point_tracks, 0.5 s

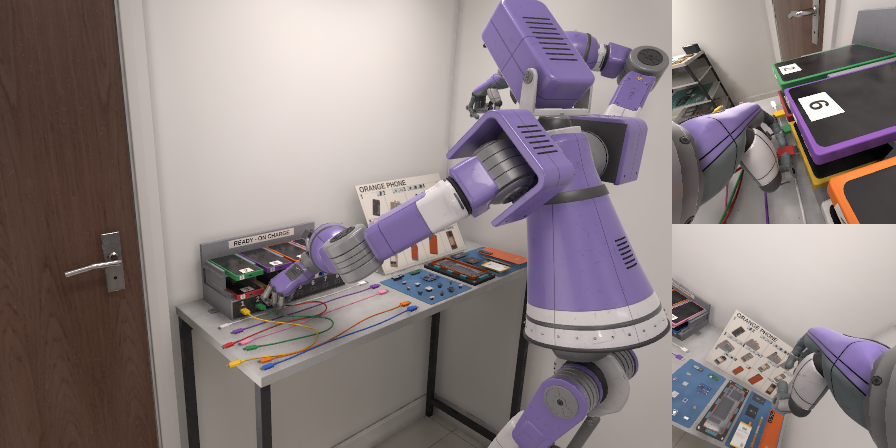R 431 -303 1457, -1 96 27, -63 -22 74, 11, tips 17 28 106, 17 66 108, 6 43 74, -10 40 66. L -154 213 1307, -26 80 54, 74 -19 65, 4, tips 21 -33 107, 22 -58 109, 7 -45 63, -11 -43 55. Base. Camera 1428, 1 -96 -27
0: (485.5, 77.4, 1.425)
1: (486.3, 120.2, 1.446)
2: (477.2, 119.6, 1.469)
3: (0.017, 0.028, 0.106)
4: (0.017, 0.066, 0.108)
5: (0.006, 0.043, 0.074)
6: (-0.010, 0.040, 0.066)
10: (286.1, 269.6, 1.243)
11: (280.1, 302.4, 1.315)
12: (272.8, 305.1, 1.299)
13: (0.021, -0.033, 0.107)
14: (0.022, -0.058, 0.109)
15: (0.007, -0.045, 0.063)
16: (-0.011, -0.043, 0.055)
base: (0.000, 0.000, 0.000)

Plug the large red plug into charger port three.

0: (485.2, 77.5, 1.426)
1: (486.1, 120.3, 1.446)
2: (476.9, 119.7, 1.470)
10: (285.9, 269.2, 1.246)
11: (279.3, 302.2, 1.316)
12: (273.1, 304.4, 1.303)
13: (0.024, -0.048, 0.099)
14: (0.021, -0.044, 0.100)
